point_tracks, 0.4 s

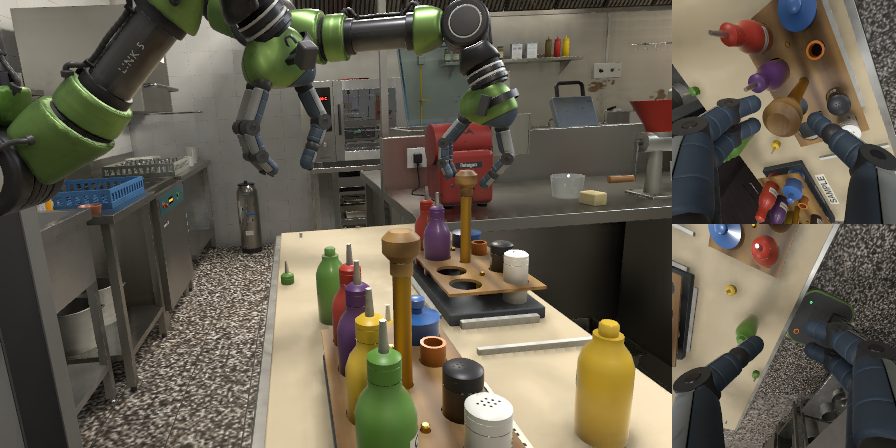R -60 -79 586, 5 97 23, -82 17 -54, 38, tips 0 -28 145, 12 27 147, -12 26 146. L 224 -84 806, -19 92 36, 85 33 -41, 43, tips 0 31 145, 12 -29 147, -12 -29 147. Base. Camera 1238, -5 -97 -23
0: (278.3, 56.1, 0.558)
1: (306.1, 156.3, 0.602)
2: (264.9, 161.0, 0.570)
3: (0.000, -0.028, 0.145)
4: (0.012, 0.027, 0.147)
5: (-0.012, 0.026, 0.146)
10: (488.5, 102.0, 0.763)
11: (485.5, 178.7, 0.793)
12: (449.6, 168.0, 0.819)
13: (0.000, 0.031, 0.145)
14: (0.012, -0.029, 0.147)
15: (-0.012, -0.029, 0.147)
base: (0.000, 0.000, 0.000)

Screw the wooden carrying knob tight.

0: (278.5, 56.2, 0.559)
1: (306.2, 156.4, 0.602)
2: (265.1, 161.0, 0.571)
5: (-0.012, 0.027, 0.147)
10: (488.2, 102.3, 0.763)
11: (482.0, 178.0, 0.795)
12: (452.2, 169.1, 0.817)
13: (0.000, 0.026, 0.145)
14: (0.012, -0.023, 0.147)
15: (-0.012, -0.024, 0.147)
